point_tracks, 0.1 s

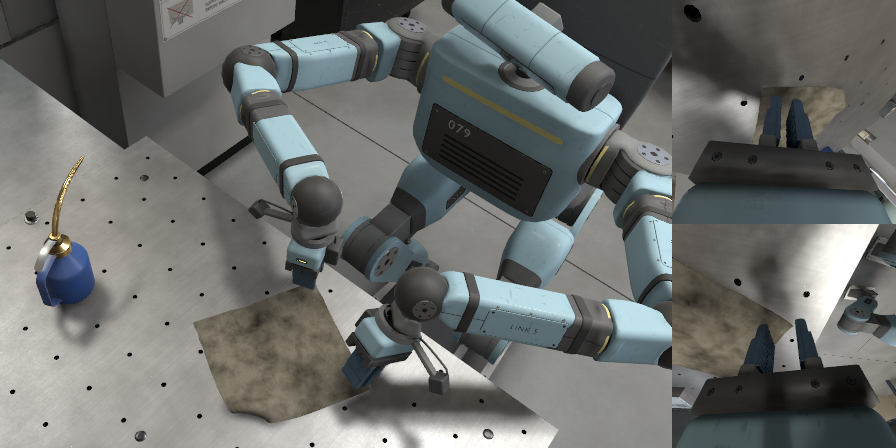R -46 79 1177, -10 65 75, 32 -70 64, 29. L 34 226 1073, -50 74 46, -69 -1 -73, 11. Camera 1864, 10 -65 -76
0: (312.9, 223.7, 1.086)
1: (302.4, 281.6, 1.161)
2: (312.4, 259.8, 1.193)
10: (400.2, 318.6, 1.019)
11: (350.5, 373.4, 1.062)
12: (364.0, 370.5, 1.085)

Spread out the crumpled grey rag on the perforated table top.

0: (312.9, 224.0, 1.087)
1: (302.3, 281.8, 1.162)
2: (312.3, 260.0, 1.193)
10: (398.3, 325.5, 0.996)
11: (348.6, 372.0, 1.059)
12: (370.8, 371.3, 1.079)
